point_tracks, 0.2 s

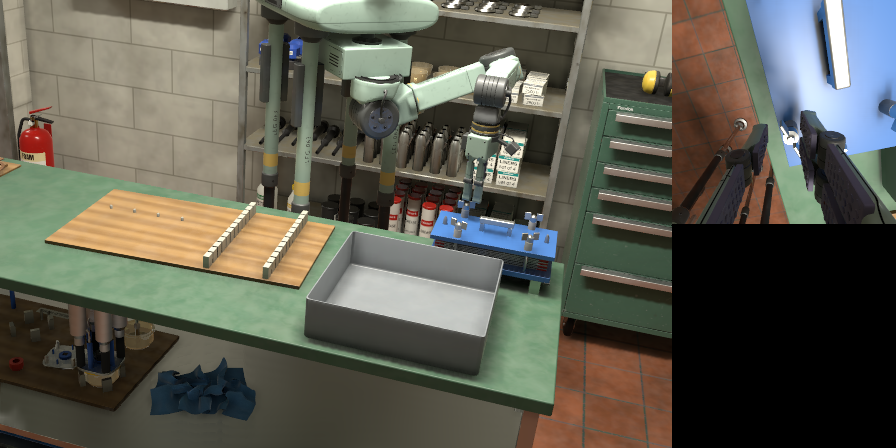R 333 -78 1903, -7 91 42, -50 33 -80, 29. Base. Camera 870, 7 -91 -42
0: (481.9, 142.7, 1.853)
1: (478.2, 187.4, 1.922)
2: (470.9, 193.5, 1.883)
base: (0.000, 0.000, 0.000)

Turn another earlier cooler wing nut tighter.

0: (477.8, 142.1, 1.854)
1: (471.7, 186.2, 1.926)
2: (469.4, 193.4, 1.883)
